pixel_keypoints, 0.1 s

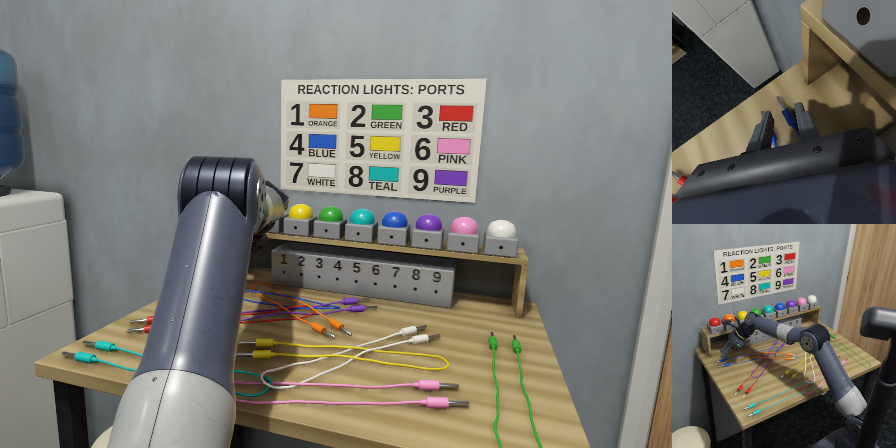R -261 97 1012, -55 63 54, 61 -14 78, 33. Base. Camera 1175, 3 -98 -20

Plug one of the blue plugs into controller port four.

R410521502
